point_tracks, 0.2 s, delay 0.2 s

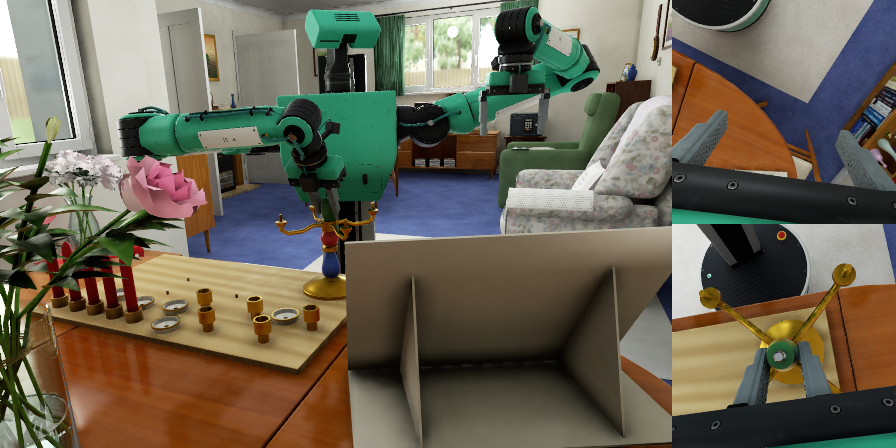R -19 -36 1009, 23 73 64, 91 7 -40, 29. L 384 -206 1024, 4 96 26, 99 -2 -11, 110. Base. Camera 427, -5 -96 -26
0: (311.5, 160.8, 0.932)
1: (316.0, 205.8, 1.019)
2: (336.6, 207.1, 0.999)
10: (514.2, 70.6, 0.992)
11: (542.2, 127.3, 1.016)
12: (480.4, 129.5, 1.031)
base: (0.000, 0.000, 0.000)

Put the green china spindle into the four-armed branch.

0: (311.6, 160.4, 0.932)
1: (312.6, 205.3, 1.022)
2: (340.4, 206.9, 0.996)
10: (514.2, 70.6, 0.992)
11: (542.2, 127.3, 1.017)
12: (480.4, 129.5, 1.031)
